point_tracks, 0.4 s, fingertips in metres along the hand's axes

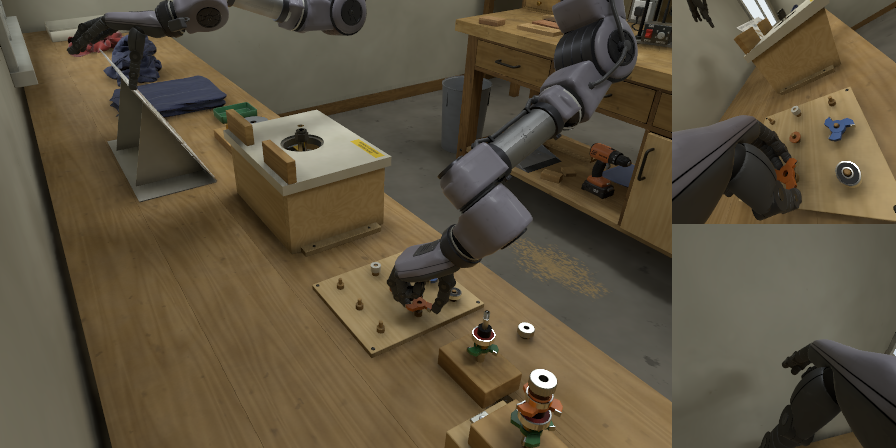R -430 -294 1007, -55 79 28, -84 -51 -20, 96, tips 15 -12 123, 26 105 124, 5 106 125, -16 106 122, -40 102 103. L 140 126 889, 3 85 53, 85 25 -45, 33, tips 15 -21 124, 22 -69 125, 5 -68 125, -11 -40 60, -27 -38 55. Base. Camera 1463, -3 -85 -53
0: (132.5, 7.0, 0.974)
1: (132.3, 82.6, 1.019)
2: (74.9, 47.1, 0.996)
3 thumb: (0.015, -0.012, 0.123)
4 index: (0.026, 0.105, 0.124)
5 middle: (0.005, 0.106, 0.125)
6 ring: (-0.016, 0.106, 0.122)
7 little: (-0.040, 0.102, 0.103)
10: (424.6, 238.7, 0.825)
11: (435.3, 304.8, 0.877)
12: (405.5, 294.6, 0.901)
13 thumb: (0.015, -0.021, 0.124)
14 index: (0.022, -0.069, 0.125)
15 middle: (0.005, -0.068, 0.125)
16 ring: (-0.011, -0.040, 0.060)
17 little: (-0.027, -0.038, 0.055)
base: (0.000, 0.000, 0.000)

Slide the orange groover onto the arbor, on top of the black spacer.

0: (132.5, 7.0, 0.973)
1: (132.3, 82.6, 1.019)
2: (74.9, 47.1, 0.996)
10: (433.7, 211.4, 0.783)
11: (441.0, 278.1, 0.844)
12: (416.5, 276.8, 0.849)
13 thumb: (0.017, -0.036, 0.121)
14 index: (0.021, -0.062, 0.124)
15 middle: (0.005, -0.062, 0.123)
16 ring: (-0.011, -0.041, 0.057)
17 little: (-0.027, -0.039, 0.052)
